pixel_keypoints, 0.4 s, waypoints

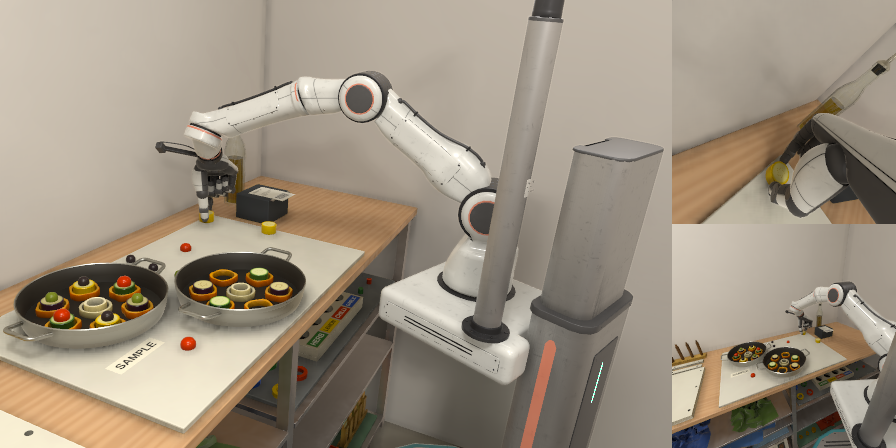R -360 -37 1592, -8 93 36, -3 -37 93, 19, tips 22 38 176, 22 95 177, 9 63 90, -14 59 81, -31 59 73. Base. Camera 599, 8 -93 -35

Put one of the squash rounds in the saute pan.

R372403486371468491372464482t501508498i501493498m500501499r500502499l501500499 B500500500
